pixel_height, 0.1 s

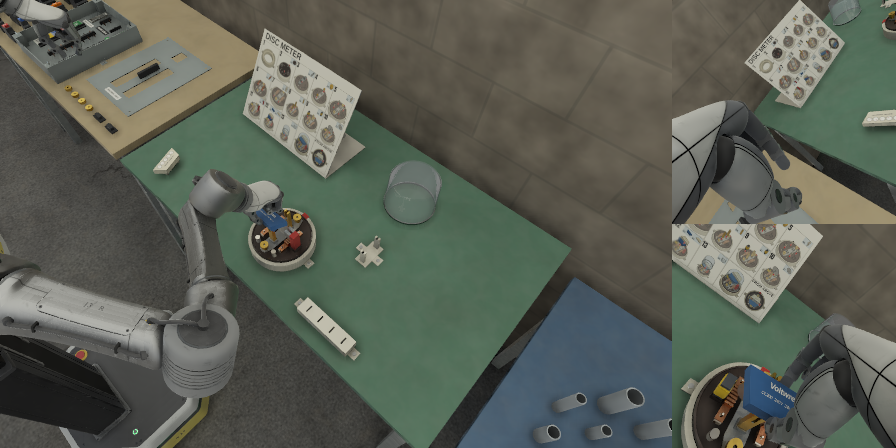R -171 871 584, 1 100 -1, 71 0 71, 21, tips 14 25 134, 17 76 135, 7 48 68, -11 47 60. L -752 730 1041, 0 100 0, -96 0 -28, 12, tips 15 -31 134, 16 -71 135, 7 -47 80, -11 -43 71. Base. Camera 1044, 0 84 54, 100 -1 0

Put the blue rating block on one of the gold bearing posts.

R267215169499501500485t501514497i501486497m500500500r500500500 L069051315500500500500t500500500i500500500m500500500r500500500 B500500500
